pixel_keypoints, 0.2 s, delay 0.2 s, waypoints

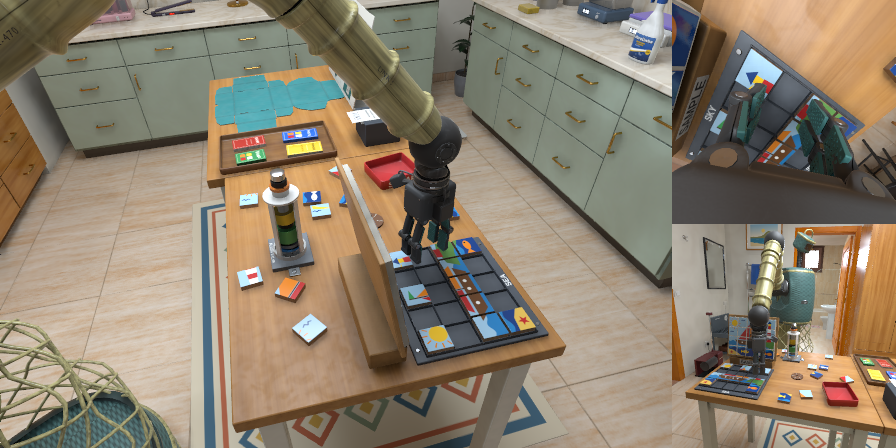R 178 40 872, 6 77 64, 86 -36 36, 55. Base. Camera 653, -6 -77 -63

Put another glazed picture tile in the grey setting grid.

R549415596538498580557472595 B500500500
